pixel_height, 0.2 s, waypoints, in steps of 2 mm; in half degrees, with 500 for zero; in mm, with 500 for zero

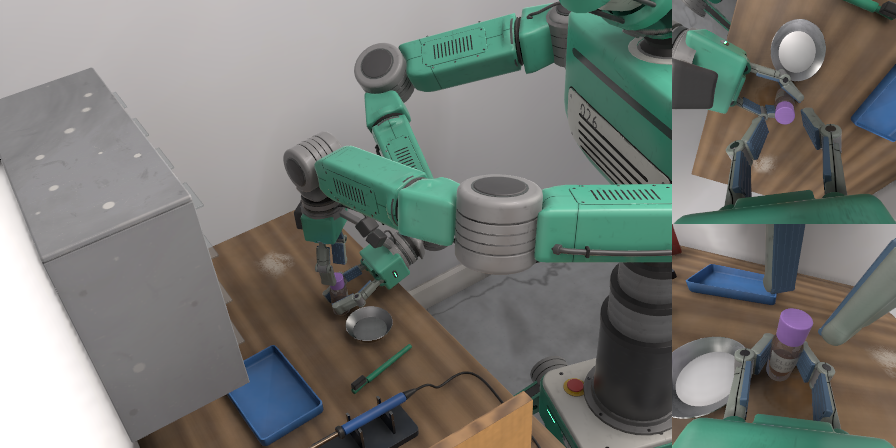R -123 906 945, -84 31 -44, -46 0 89, 23. L -115 836 951, 0 100 0, -34 0 -94, 42. Camera 1695, -8 61 79, 99 13 0

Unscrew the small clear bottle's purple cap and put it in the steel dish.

R334299395500500500477 L333269428500500500500
